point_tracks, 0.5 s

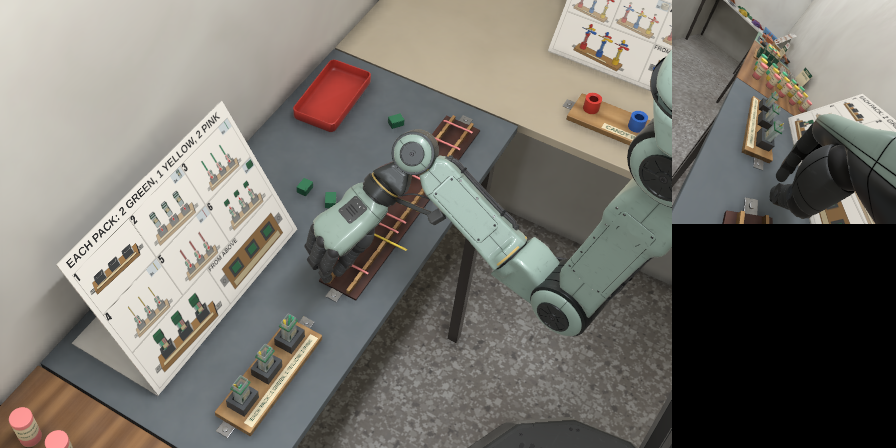R -4 82 1686, -22 64 74, -78 34 -52, 0, tips 19 43 149, 22 70 150, 8 52 89, -14 48 80. Base. Camera 1449, 1 -62 -78
0: (348.3, 226.6, 1.598)
1: (336.9, 268.1, 1.692)
2: (328.0, 272.3, 1.681)
3: (0.019, 0.043, 0.149)
4: (0.022, 0.070, 0.150)
5: (0.008, 0.052, 0.089)
6: (-0.014, 0.048, 0.080)
base: (0.000, 0.000, 0.000)

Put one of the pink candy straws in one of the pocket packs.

0: (378.6, 234.7, 1.623)
1: (351.0, 258.6, 1.725)
2: (343.8, 264.3, 1.714)
3: (0.020, 0.043, 0.149)
4: (0.022, 0.069, 0.151)
